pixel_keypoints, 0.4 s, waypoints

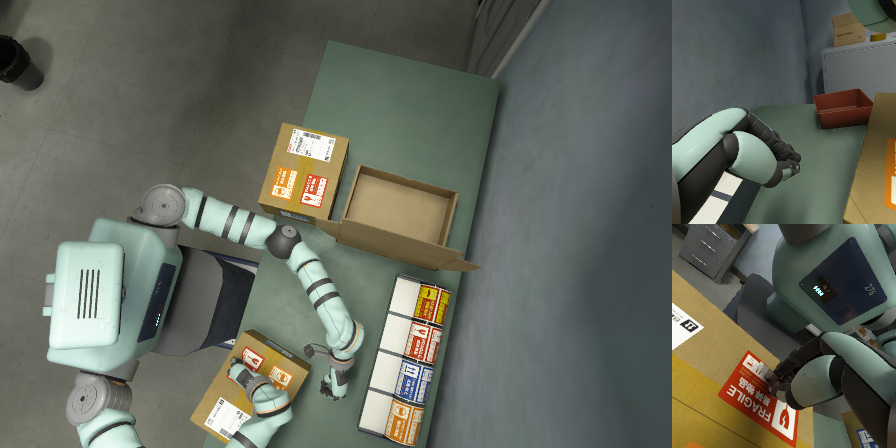R -246 381 1069, -14 12 98, -79 -62 -4, 1, tips 13 35 103, 18 48 107, 4 50 106. L -30 425 1037, -45 47 76, -40 -87 30, 0, tips 12 -33 103, 18 -40 105, 3 -40 105. Base. Camera 1270, -1 -20 -98

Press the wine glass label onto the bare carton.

R390727476413727472397706482t500484501i499520496m500516498 L509733500t500498499i500499500m500499500 B500500500
